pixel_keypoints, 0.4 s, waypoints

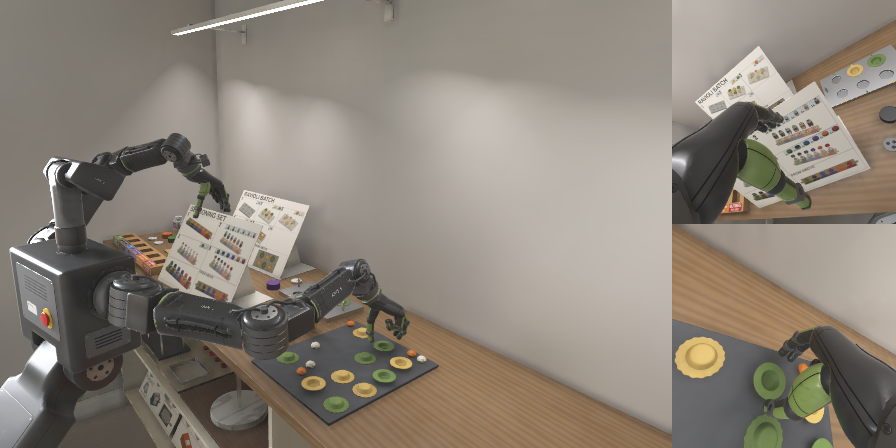R 130 297 1244, -3 97 26, 93 -7 37, 62, tips 15 8 125, 24 85 126, 6 86 126, -10 40 66, -21 39 59. L -376 -38 1416, -3 97 25, -60 18 -78, 96, tips 15 12 123, 21 -106 124, 4 -106 125, -13 -107 122, -28 -104 102. Base. Camera 645, 3 -97 -25

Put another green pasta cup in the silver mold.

R549610504532677502562668504t499500500i500501500m500500500r500500500l500500500 L375421500360484500391475500 B500500500
